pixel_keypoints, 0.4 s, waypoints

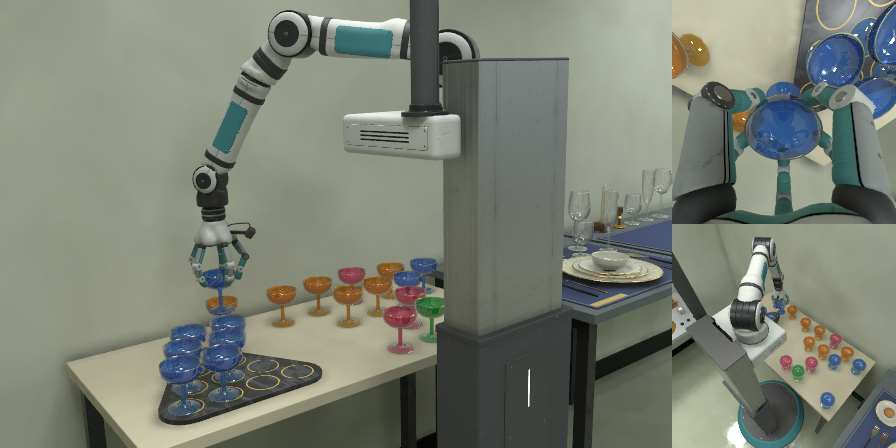R -298 134 1705, 4 98 20, -95 10 -30, 80, tips 0 -48 146, 44 -14 146, 28 38 146, -28 38 146, -45 -15 146. Base. Camera 1398, -3 -98 -20

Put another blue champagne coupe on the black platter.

R357544477378611476343617479t500515497i480505494m487483494r513482494l521505494 B500500500
